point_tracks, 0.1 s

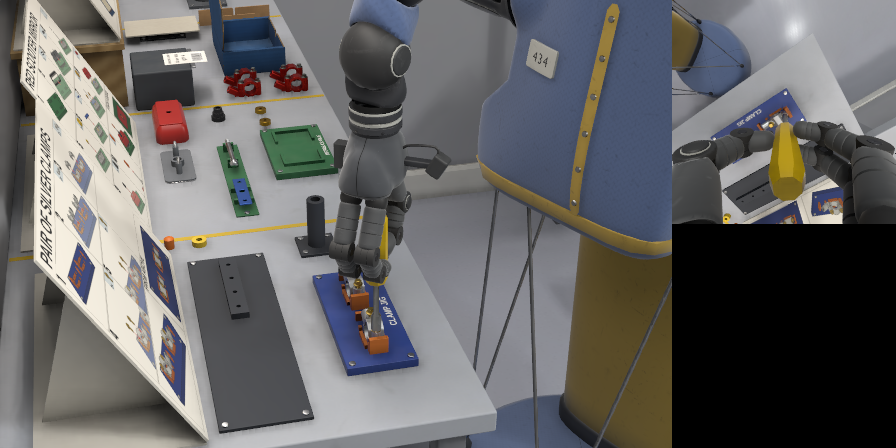R 49 47 1301, 3 87 49, -40 45 -79, 19, tips 0 -22 158, 15 19 160, -15 20 160. Base. Camera 813, -2 -87 -49
0: (375.0, 172.4, 1.243)
1: (381.9, 255.0, 1.316)
2: (369.7, 270.6, 1.285)
3: (0.000, -0.022, 0.158)
4: (0.015, 0.019, 0.160)
5: (-0.015, 0.020, 0.160)
base: (0.000, 0.000, 0.000)

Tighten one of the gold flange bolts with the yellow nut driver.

0: (374.4, 173.4, 1.243)
1: (380.9, 255.1, 1.318)
2: (369.8, 272.3, 1.284)
3: (0.000, -0.024, 0.158)
4: (0.015, 0.021, 0.160)
5: (-0.015, 0.022, 0.160)
